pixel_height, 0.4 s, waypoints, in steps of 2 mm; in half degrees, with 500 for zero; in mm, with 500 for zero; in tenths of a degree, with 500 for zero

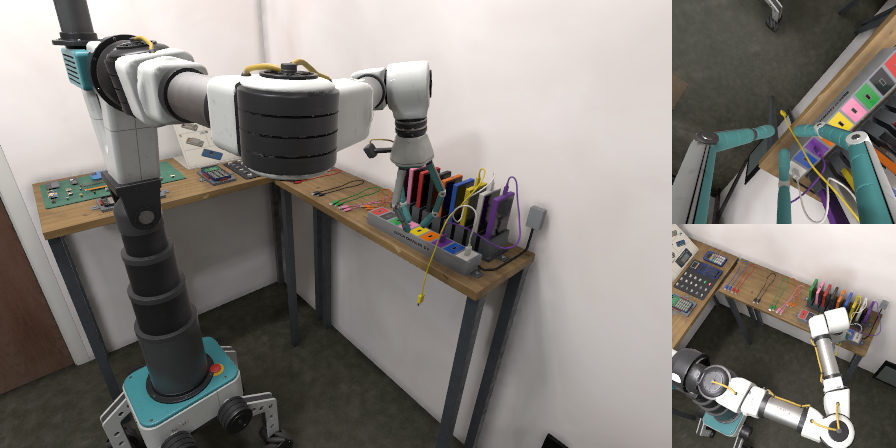R 170 385 734, 13 99 6, 66 -13 74, 29, tips 0 -21 200, 18 11 199, -18 11 200. Base. Camera 1358, 0 47 88, 100 0 0

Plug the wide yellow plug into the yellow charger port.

R408267433509452471501i500500500m500500500 B500500500
